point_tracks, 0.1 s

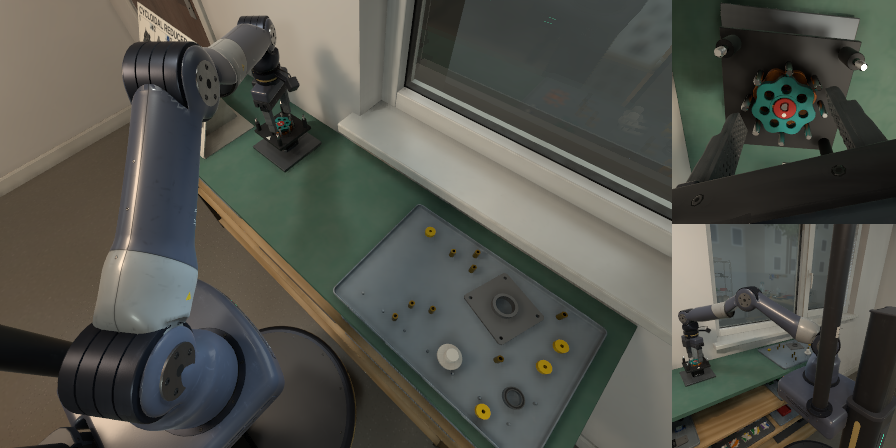R -155 -293 868, 7 51 85, -37 81 -46, 72. Base. Camera 691, -7 -51 -86
0: (267.9, 77.6, 0.765)
1: (286.3, 106.4, 0.889)
2: (271.3, 128.3, 0.847)
base: (0.000, 0.000, 0.000)

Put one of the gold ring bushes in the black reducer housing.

0: (271.0, 74.5, 0.734)
1: (286.3, 109.6, 0.848)
2: (277.9, 122.4, 0.824)
